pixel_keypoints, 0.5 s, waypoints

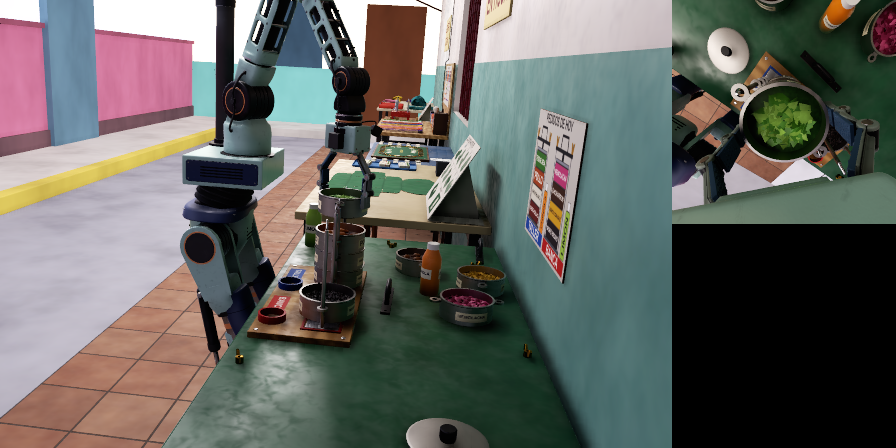R 19 -58 1510, -6 96 26, 74 22 -64, 121. Base. Camera 548, 5 -97 -25

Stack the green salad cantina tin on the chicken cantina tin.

R510391501487457499527472503 B500500500
